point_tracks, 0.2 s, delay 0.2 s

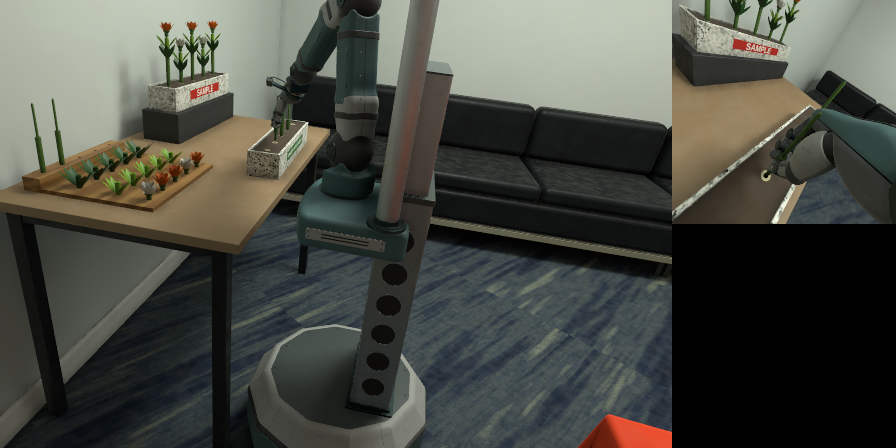R -200 -334 1545, -36 84 40, -13 -47 87, 3, tips 15 35 124, 24 51 125, 6 57 125. Base. Camera 1281, 11 -90 -43
0: (286.6, 88.6, 1.497)
1: (275.1, 124.0, 1.535)
2: (275.0, 122.0, 1.555)
3: (0.015, 0.035, 0.124)
4: (0.024, 0.051, 0.125)
5: (0.006, 0.057, 0.125)
base: (0.000, 0.000, 0.000)

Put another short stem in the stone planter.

0: (285.9, 93.0, 1.504)
1: (274.5, 128.1, 1.543)
2: (274.4, 126.4, 1.560)
3: (0.017, 0.047, 0.120)
4: (0.022, 0.046, 0.123)
5: (0.006, 0.050, 0.122)
